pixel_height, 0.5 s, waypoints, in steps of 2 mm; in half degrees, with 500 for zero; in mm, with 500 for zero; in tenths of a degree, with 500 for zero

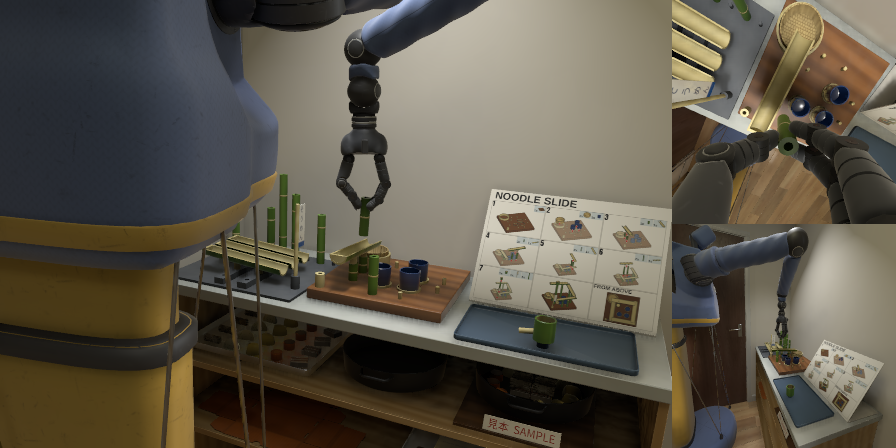R 78 295 1405, 4 100 -4, 100 -4 0, 9, tips 0 -16 175, 15 15 177, -15 15 177. Base. Camera 1341, 1 24 97, 100 -3 0

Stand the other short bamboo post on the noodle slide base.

R398219511500459499491t500520490i500482492m500485494 B500500500
